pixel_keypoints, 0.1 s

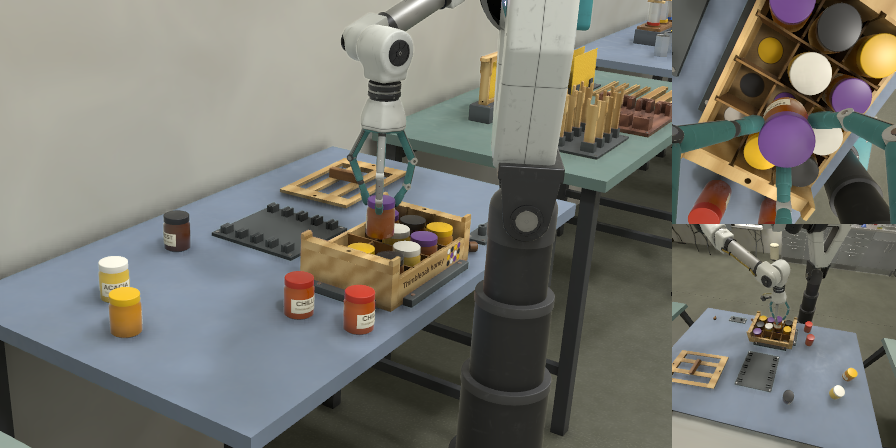R 83 -40 1844, -2 93 37, 82 23 -53, 47, tips 0 -27 199, 28 16 199, -26 15 199. Base. Camera 800, 3 -93 -37

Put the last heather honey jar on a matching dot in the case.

R544401506531486504554496508t500510497i484492496m517491495 B500500500
